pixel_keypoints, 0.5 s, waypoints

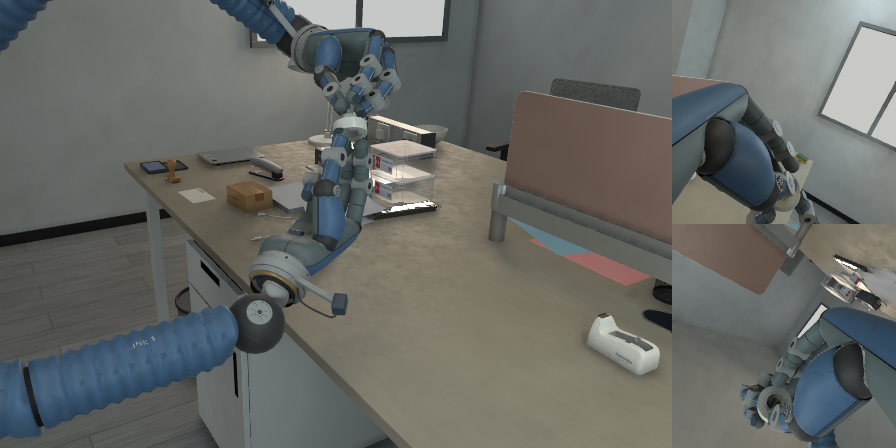R 15 -120 950, 18 -98 2, 37 8 93, 28, tips 27 48 199, 41 102 200, 12 102 200, -18 64 106. L 24 -197 954, -7 78 -62, -94 17 31, 0, tips 27 -61 197, 41 -85 199, 11 -88 199, -19 -67 97. Camera 625, 2 -93 -37

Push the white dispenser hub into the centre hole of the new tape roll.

R495497500504382502514390498t499500499i501500499m499499499r500500500 L518247500t499500500i500501500m500500500r500500500
